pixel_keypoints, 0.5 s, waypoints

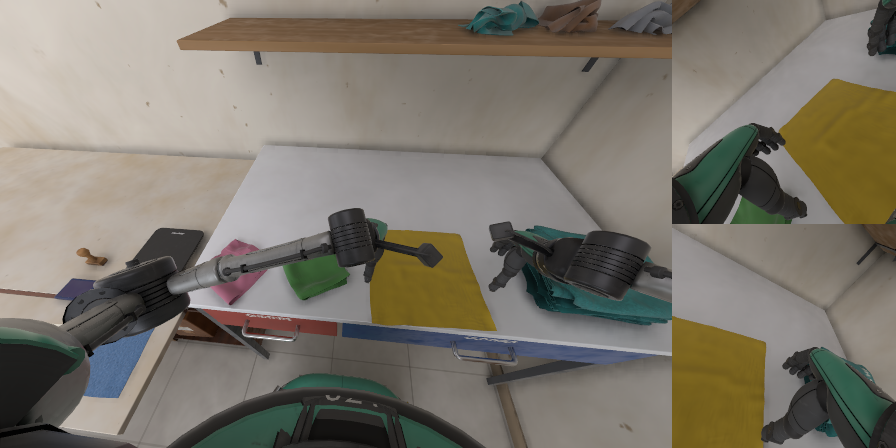R 344 91 481, -5 61 79, 48 -68 56, 85, tips 14 -3 125, 21 97 126, 4 96 126, -13 97 122, -28 97 106. L 83 75 497, 8 66 74, -32 72 -61, 85, tips 15 3 125, 21 -97 125, 4 -97 125, -13 -97 122, -28 -97 106. Base. Head 6 46. Camera 1353, -1 -65 -76

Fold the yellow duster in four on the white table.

R684500558652583538639519553t501498500i500502500m500502500r500502499l500503499 L543486546538571536544512541t500502500i500498500m500498500r500497500l500498499 B500500500
